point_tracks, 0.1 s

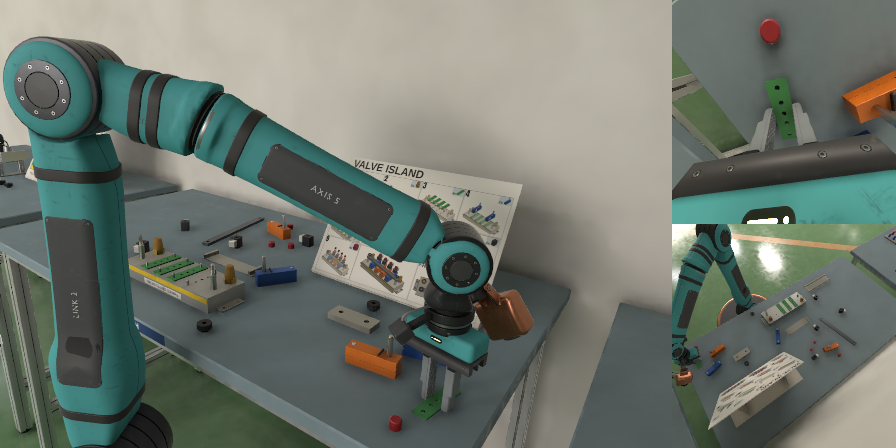R 152 257 706, -4 95 31, -69 -25 68, 25. Camera 469, 4 -95 -31
0: (446.2, 323.9, 0.669)
1: (449.8, 402.5, 0.691)
2: (424.7, 387.4, 0.721)

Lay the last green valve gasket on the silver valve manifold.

0: (446.7, 314.6, 0.664)
1: (447.2, 392.1, 0.690)
2: (428.1, 381.0, 0.713)
